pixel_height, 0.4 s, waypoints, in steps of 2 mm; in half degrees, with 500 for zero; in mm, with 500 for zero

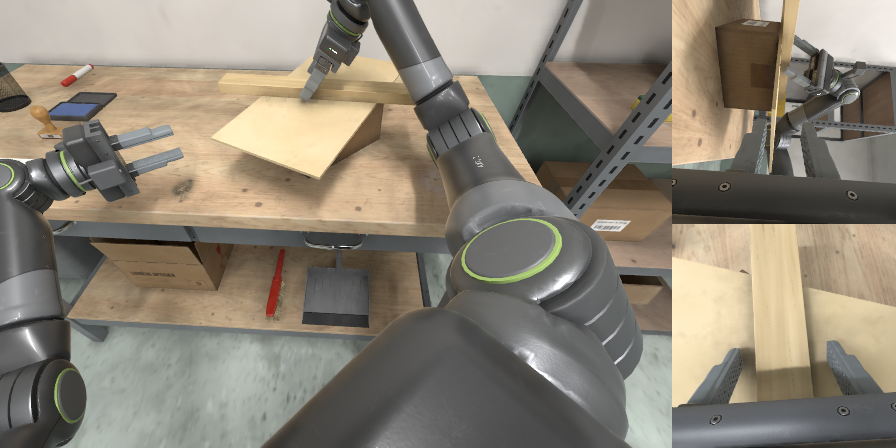R -52 270 631, -52 84 18, 13 -13 98, 80. L -272 285 431, 84 0 54, 0 -100 0, 32. Camera 1311, 0 75 67, 100 0 0

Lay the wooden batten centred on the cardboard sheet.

R314060540500499503500 L168143513
